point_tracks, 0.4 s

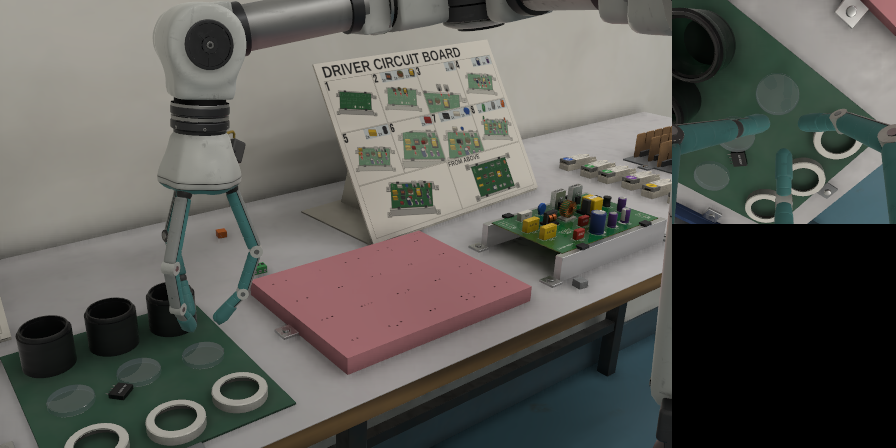R -151 99 778, -6 96 27, 67 24 -70, 28, tips 0 -21 199, 18 10 199, -18 10 200. Base. Camera 457, 0 -92 -38
0: (198.9, 208.0, 0.745)
1: (187.1, 306.0, 0.795)
2: (210.5, 320.4, 0.761)
3: (0.000, -0.021, 0.199)
4: (0.018, 0.010, 0.199)
5: (-0.018, 0.010, 0.200)
base: (0.000, 0.000, 0.000)

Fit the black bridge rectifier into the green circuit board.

0: (157.2, 226.8, 0.722)
1: (154.0, 323.6, 0.778)
2: (172.1, 340.2, 0.744)
3: (0.000, -0.020, 0.199)
4: (0.017, 0.009, 0.199)
5: (-0.016, 0.010, 0.200)
